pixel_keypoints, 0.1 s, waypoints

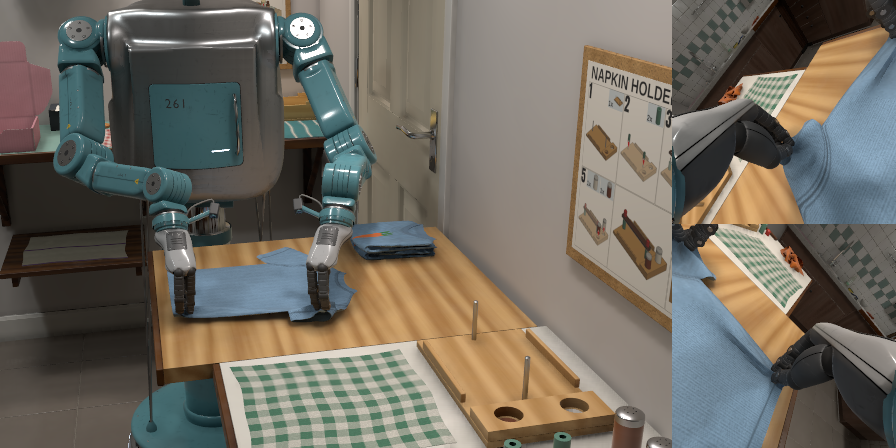R -270 148 1568, 1 95 31, 23 30 -93, 0, tips 15 39 125, 22 50 126, 4 49 125. L -26 139 1557, 0 95 30, 22 -30 93, 0, tips 13 -46 121, 20 -54 125, 3 -54 124. Base. Camera 684, -1 -94 -33

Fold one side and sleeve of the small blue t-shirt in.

R345519501349611500350617500t505538480i496475487m501490494 L483504501485596500482602500t506476487i499519490m502510495 B500500500
